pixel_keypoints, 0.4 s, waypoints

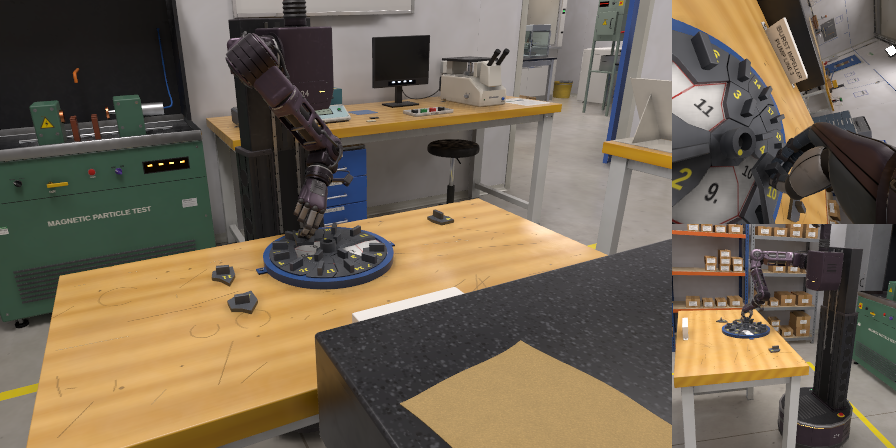R -69 17 1133, -40 88 26, 14 34 -93, 6, tips 13 30 104, 20 48 106, 5 49 105, -9 36 47, -19 35 43. Base. Camera 497, -3 -93 -36

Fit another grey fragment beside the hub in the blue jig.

R487449508468520503469524508t500509497i499495498m500497499r500500500l500499500 B500500500
